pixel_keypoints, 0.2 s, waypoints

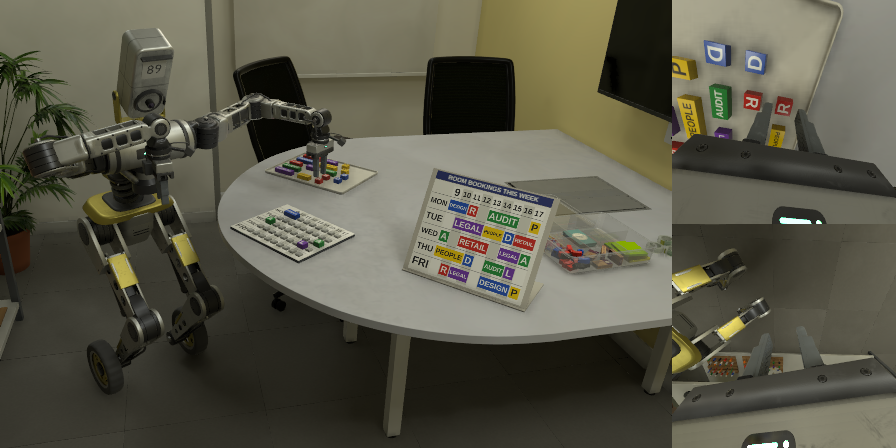R -491 -76 1766, -3 90 44, 48 40 -78, 35. L -61 -193 2328, -3 90 44, -56 35 -75, 33. Base. Camera 896, 4 -90 -44

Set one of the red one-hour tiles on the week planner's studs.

R324399500 L484382503479431503486425503 B500500500
